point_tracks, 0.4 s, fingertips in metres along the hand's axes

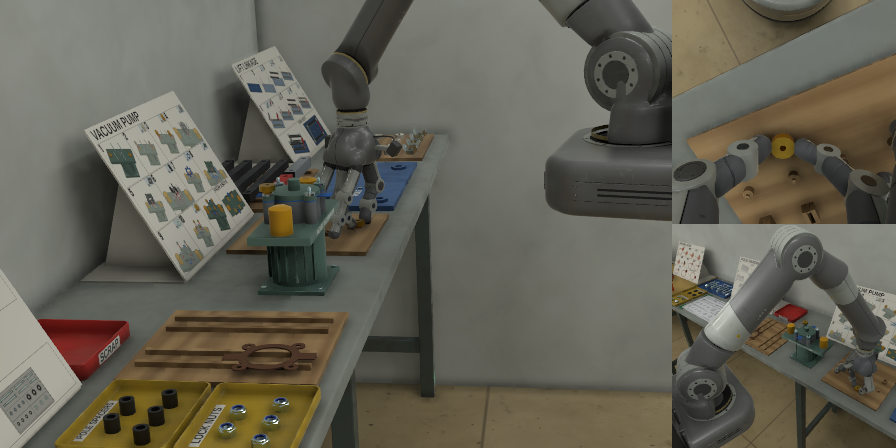R 41 -16 1911, 6 96 27, -62 25 -75, 22, tips 0 -25 175, 30 109 169, 0 20 177, -30 109 169. Base. Camera 541, -6 -96 -27
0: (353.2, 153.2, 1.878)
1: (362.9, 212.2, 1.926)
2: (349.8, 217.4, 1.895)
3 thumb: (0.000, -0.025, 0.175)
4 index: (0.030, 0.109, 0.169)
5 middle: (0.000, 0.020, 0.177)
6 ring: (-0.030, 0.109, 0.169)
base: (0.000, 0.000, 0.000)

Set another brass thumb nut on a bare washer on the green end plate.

0: (352.2, 139.9, 1.868)
1: (359.5, 200.4, 1.911)
2: (351.3, 203.7, 1.891)
3 thumb: (0.000, -0.022, 0.175)
5 middle: (0.000, 0.016, 0.176)
6 ring: (-0.030, 0.108, 0.169)
